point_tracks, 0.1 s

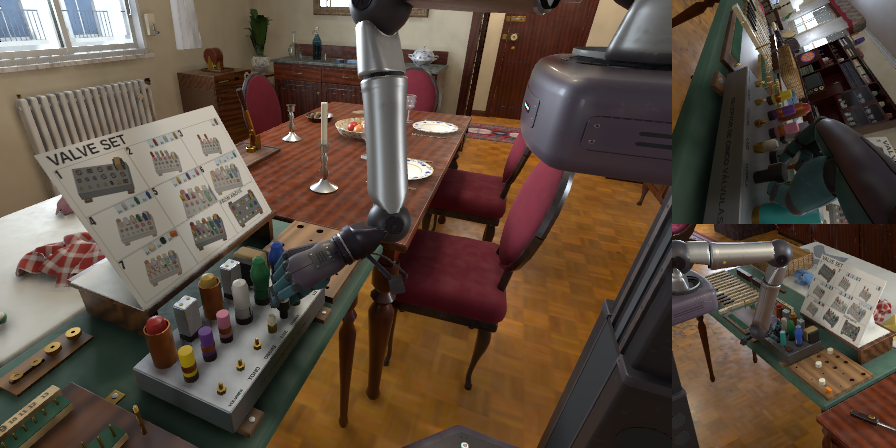R -93 139 684, -56 61 56, -67 6 -74, 13, tips 16 27 124, 15 66 125, 7 43 74, -10 40 66, -22 39 60. Base. Camera 558, 2 -87 -49
0: (319.5, 263.5, 0.617)
1: (290.6, 297.8, 0.696)
2: (276.5, 301.5, 0.672)
3: (0.016, 0.027, 0.124)
4: (0.015, 0.066, 0.125)
5: (0.007, 0.043, 0.074)
6: (-0.010, 0.040, 0.066)
7: (-0.022, 0.039, 0.060)
base: (0.000, 0.000, 0.000)

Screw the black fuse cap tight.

0: (318.8, 264.8, 0.615)
1: (290.5, 298.3, 0.695)
2: (276.8, 301.5, 0.673)
3: (0.015, 0.027, 0.124)
4: (0.015, 0.063, 0.125)
7: (-0.022, 0.039, 0.059)
